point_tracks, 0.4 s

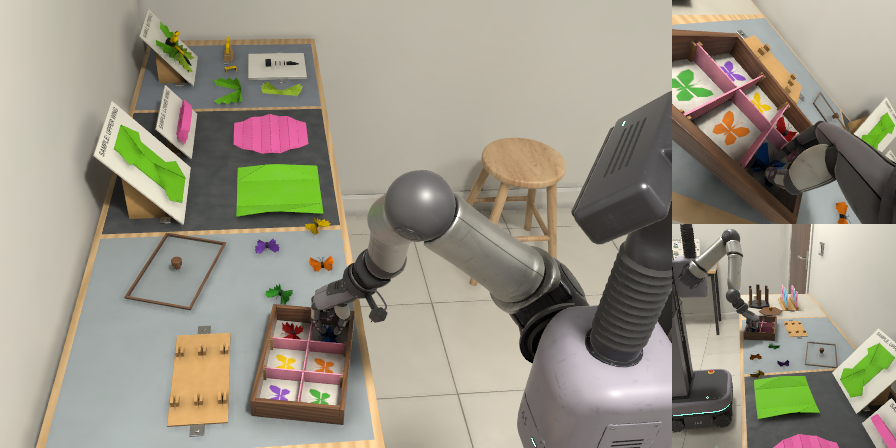R -11 195 1279, 1 78 62, -99 -9 13, 6, tips 13 26 104, 13 52 105, 6 37 62, -8 34 55. Base. Camera 982, 3 -78 -62
0: (327.7, 280.7, 1.204)
1: (335.8, 328.9, 1.277)
2: (321.9, 327.4, 1.280)
3: (0.013, 0.026, 0.104)
4: (0.013, 0.052, 0.105)
5: (0.006, 0.037, 0.062)
6: (-0.008, 0.034, 0.055)
base: (0.000, 0.000, 0.000)

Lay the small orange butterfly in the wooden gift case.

0: (328.5, 257.8, 1.172)
1: (336.8, 308.5, 1.245)
2: (322.4, 307.0, 1.249)
4: (0.012, 0.052, 0.105)
5: (0.005, 0.036, 0.062)
